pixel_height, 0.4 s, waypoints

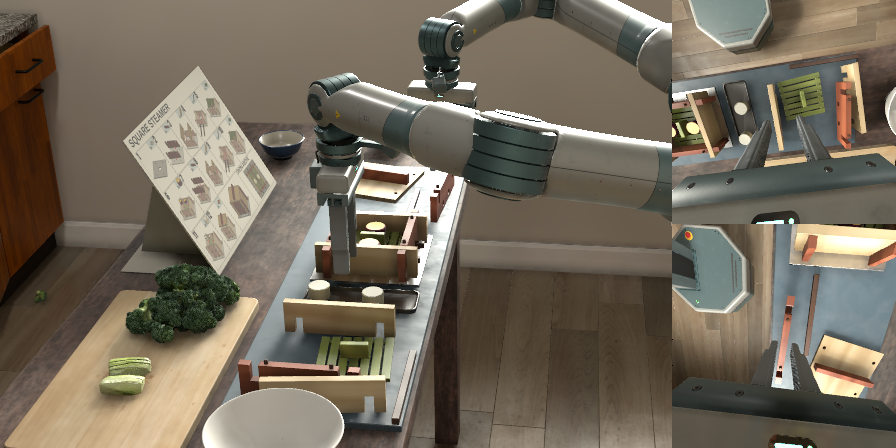R 168 879 2056, 0 100 0, -96 0 28, 24. L -26 810 1544, 0 100 0, -21 0 -98, 46. Base. Camera 976, -2 44 90, 100 5 0

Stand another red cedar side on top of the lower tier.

R441181057 L344256166 B500500500
